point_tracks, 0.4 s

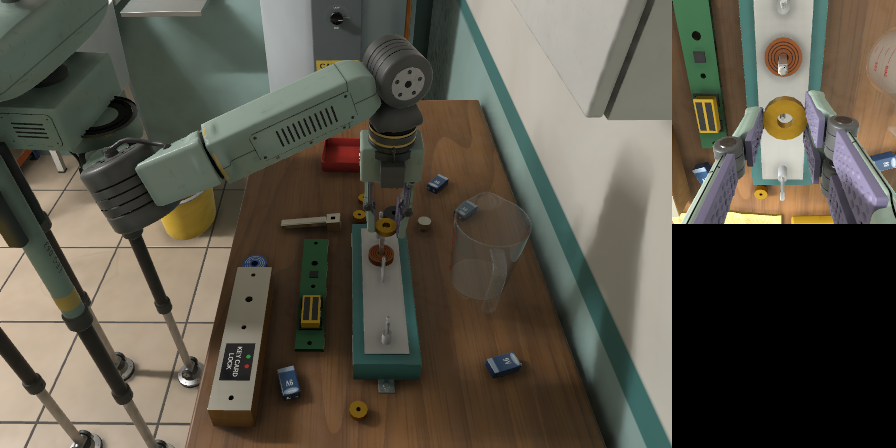R 77 -6 791, 1 73 68, 100 0 -2, 31. Base. Camera 702, -2 -73 -68
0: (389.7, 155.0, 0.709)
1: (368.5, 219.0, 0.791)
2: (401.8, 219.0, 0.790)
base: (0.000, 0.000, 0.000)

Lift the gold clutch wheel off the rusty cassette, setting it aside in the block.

0: (390.0, 223.1, 0.700)
1: (371.8, 280.8, 0.782)
2: (399.2, 280.9, 0.781)
